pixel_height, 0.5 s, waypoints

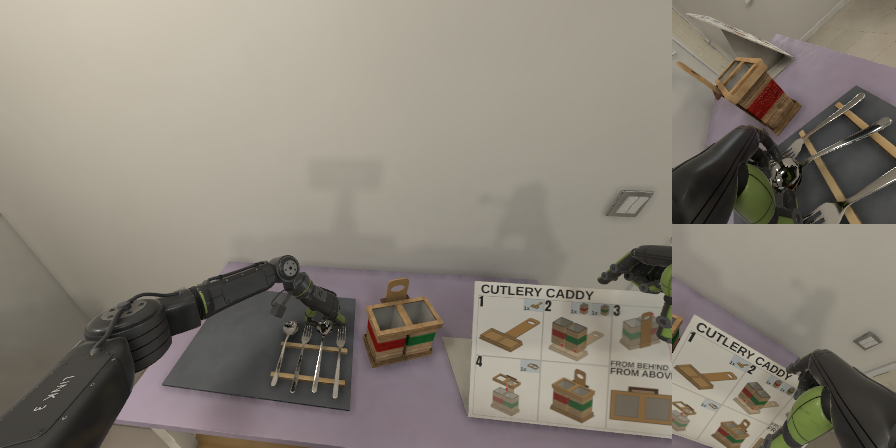R 481 302 260, 0 100 0, 20 0 98, 68, tips 15 -10 124, 15 102 125, 6 43 74, -10 41 66, -21 40 59. L -31 588 416, 0 100 2, -99 0 13, 25, tips 17 -19 107, 17 -73 109, 6 -44 64, -10 -41 57, -22 -41 52. Camera 631, 0 51 86, 100 0 0

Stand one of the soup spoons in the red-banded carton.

R631301329500500500501t501500500i500501500m500500500r500500500l500500500 L327318105542510492485t499495498i501507497m500499499r499498499l500499499
